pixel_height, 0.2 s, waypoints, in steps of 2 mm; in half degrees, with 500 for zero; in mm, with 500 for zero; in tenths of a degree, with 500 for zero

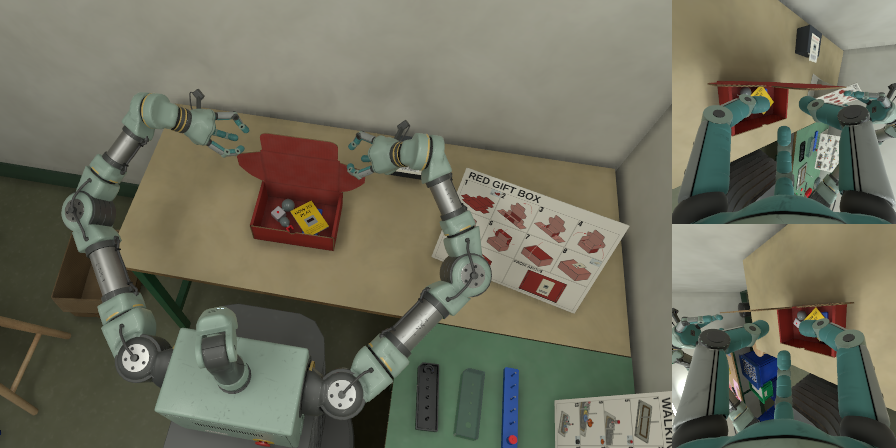R 59 1091 789, -60 67 43, 34 71 -62, 40, tips 0 -28 147, 24 14 147, -25 14 147. L -248 1091 848, 73 66 18, 54 -72 44, 39, tips 0 28 147, 24 -13 146, -24 -13 146. Base. Camera 2163, 0 88 48, 100 0 0

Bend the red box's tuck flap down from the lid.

R351144542512470509499t500500500i500500500m500500500 L244128541508528487501t500500500i501500500m499500500 B500500500
